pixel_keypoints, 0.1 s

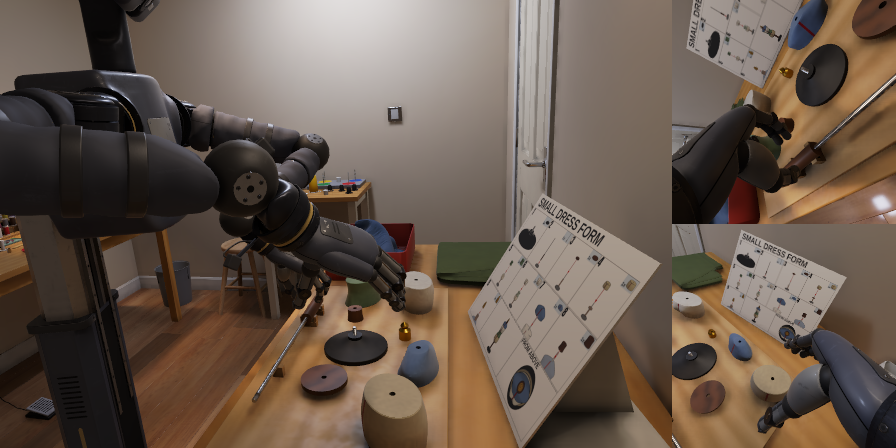R 12 90 578, 1 79 62, 99 -11 12, 96, tips 15 -12 123, 21 106 124, 4 106 125, -13 107 122, -28 104 102. L -64 151 980, 16 80 58, -97 1 25, 37, tips 15 -21 124, 24 -73 125, 7 -73 125, -10 -40 66, -21 -39 60. Base. Camera 1270, -8 -97 -25

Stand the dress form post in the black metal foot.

R508492500 L459545503457608504485609502t500500500i500500500m500500500r500499500l501500500 B500500500
